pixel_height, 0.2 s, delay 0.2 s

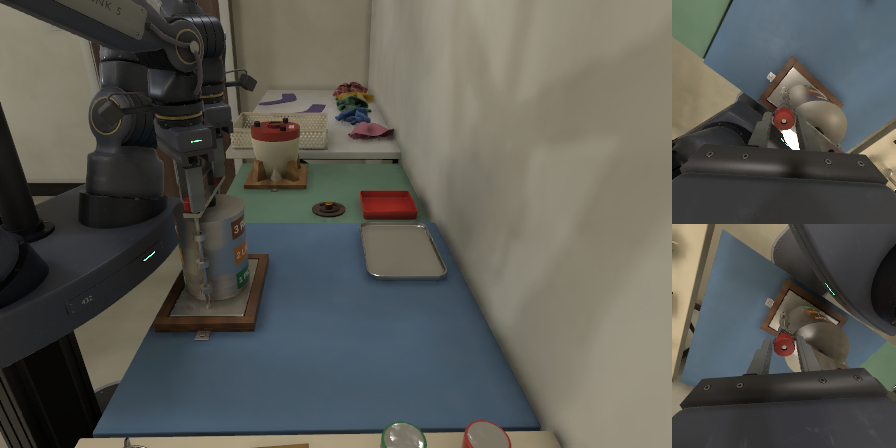R -222 269 615, 0 100 0, -60 0 80, 35. L -225 268 762, 0 100 1, 59 0 -81, 34. Base. Camera 502, 1 45 89, 100 -1 0

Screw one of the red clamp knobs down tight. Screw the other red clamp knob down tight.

R191198232499474500500 L213166234500473500500 B500500500
